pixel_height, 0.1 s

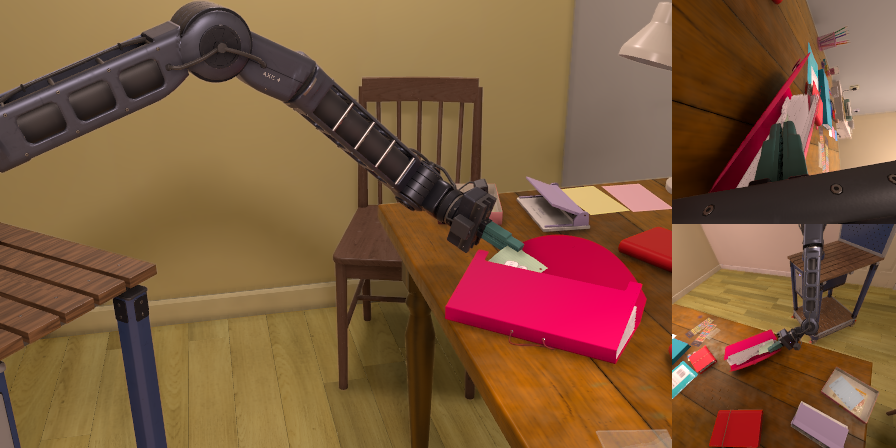R 303 611 1348, 74 35 -58, 24 -93 -27, 1. Camera 689, -1 38 92, 100 4 0

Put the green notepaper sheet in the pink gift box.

R514244082500498500499
